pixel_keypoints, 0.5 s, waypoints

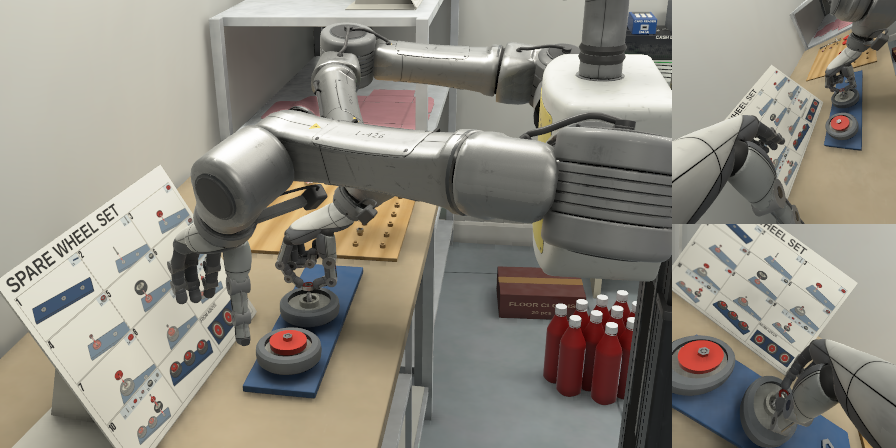R -45 101 1323, -3 93 37, -98 -10 18, 5, tips 17 35 122, 19 67 124, 7 47 72, -11 45 64. L -132 102 955, 3 91 41, 55 33 -77, 104, tips 9 10 133, 25 -112 135, 6 -113 135, -11 -113 131. Base. Camera 708, -4 -91 -41

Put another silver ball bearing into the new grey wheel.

R473505505478605506466604505t500504499i501497498m500500500r500500500 L379487501414658501366595501 B500500500
